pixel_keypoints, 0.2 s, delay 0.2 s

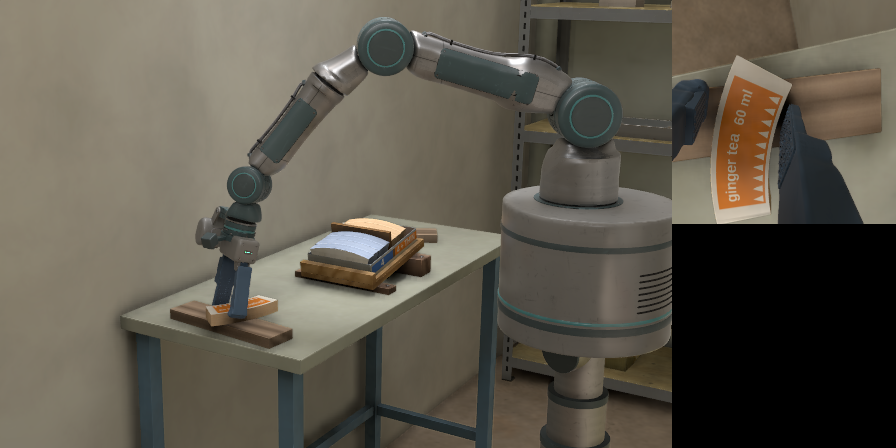R -229 162 2014, -24 96 12, -49 -23 84, 66. Camera 704, 1 -97 -25

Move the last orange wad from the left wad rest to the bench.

R399534499
